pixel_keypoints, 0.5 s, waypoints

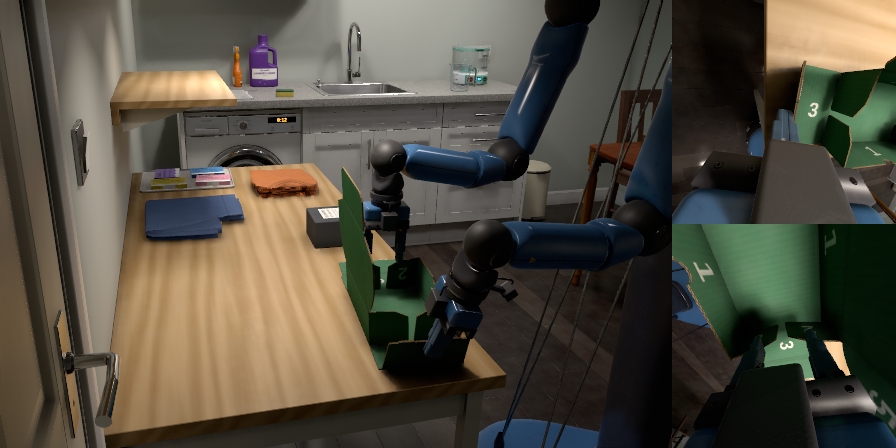R 103 73 1375, -2 94 34, -99 3 -15, 60. L 166 211 1068, -29 81 52, -13 -56 82, 0. Base. Camera 626, 1 -94 -34

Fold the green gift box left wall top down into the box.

R549477503565552504527554503 L614590518589657525592669526 B500500500
